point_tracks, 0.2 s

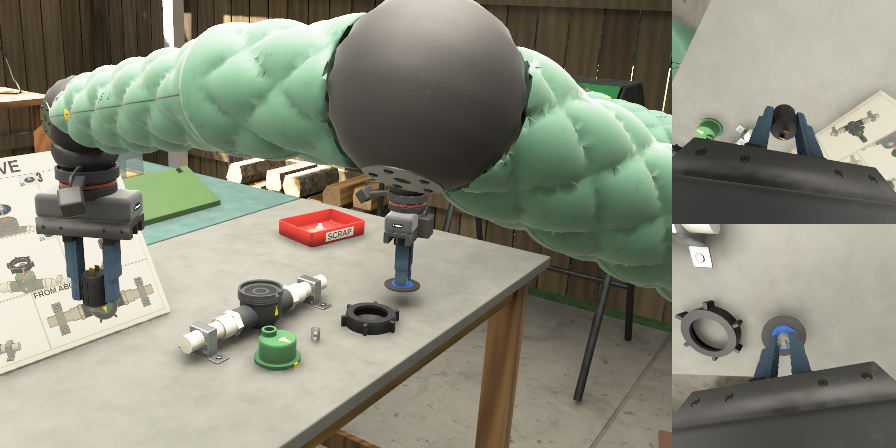R 117 90 1272, -3 95 30, 35 -27 90, 16. L -287 78 868, -3 95 30, -99 -6 10, 30. Camera 511, 3 -95 -30
0: (405.9, 208.3, 1.236)
1: (399.2, 277.7, 1.256)
2: (404.7, 270.9, 1.288)
10: (87.9, 191.3, 0.832)
11: (74.7, 287.1, 0.870)
12: (114.9, 290.2, 0.866)

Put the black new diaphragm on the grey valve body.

0: (382.4, 202.1, 1.212)
1: (377.1, 271.4, 1.238)
2: (380.6, 267.6, 1.257)
10: (87.1, 191.9, 0.832)
11: (79.6, 288.0, 0.870)
12: (108.8, 290.2, 0.866)
